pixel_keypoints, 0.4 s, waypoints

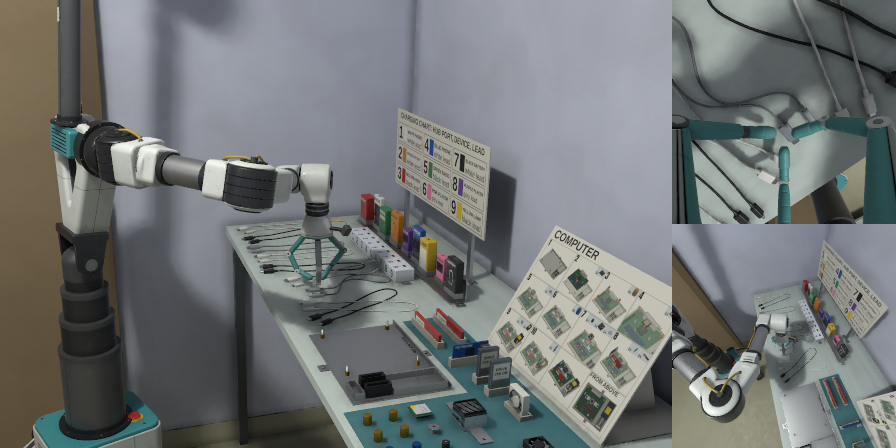R -50 166 2030, -1 95 31, -82 17 -55, 23, tips 0 -18 168, 15 9 167, -16 9 167. Base. Camera 796, 1 -95 -31

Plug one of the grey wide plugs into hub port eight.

R485541507494602508477609506t500500500i500500500m500500500 B500500500
